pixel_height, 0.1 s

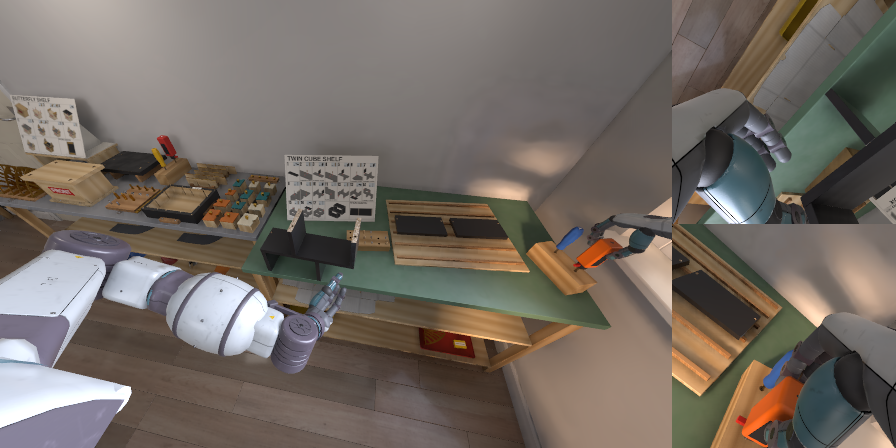R 848 554 448, 1 100 1, -7 -1 100, 35, tips 21 29 153, 30 85 155, 6 85 155. L 5 623 357, 50 1 86, 0 -100 1, 51, tips 21 -22 153, 30 -93 155, 6 -93 155. Base. Camera 755, 0 71 71, 100 0 0

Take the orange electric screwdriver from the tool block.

R604246204500500500485t504541486i500474491m500484495 L337284131500500500499t500499500i500500500m500500500 B500500500
